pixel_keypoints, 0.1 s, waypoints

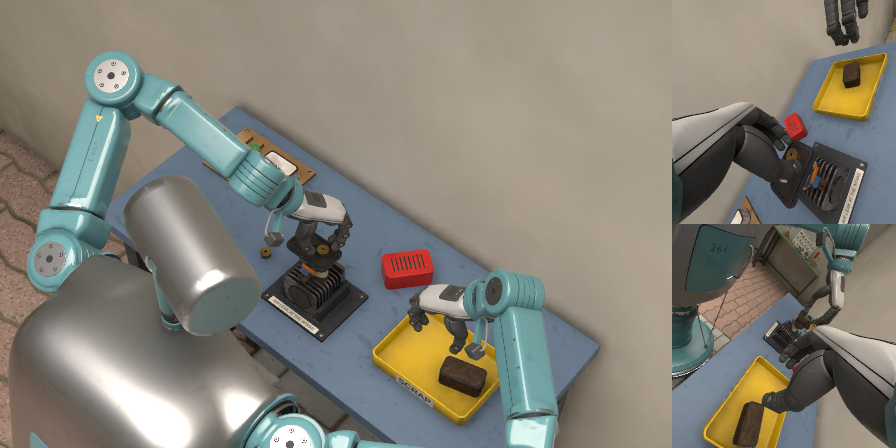R 161 176 1780, -1 62 78, -75 -52 40, 53, tips 15 13 125, 21 81 125, 4 80 126. L -22 36 1896, -2 62 78, -94 26 -23, 26, tips 15 -26 124, 21 -67 126, 4 -67 125. Base. Camera 1680, 1 -63 -78

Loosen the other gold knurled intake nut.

R606598500618684499580643501t500500500i500500500m500500500 L487462501474532502498529498t500499500i500500500m500501500 B500500500
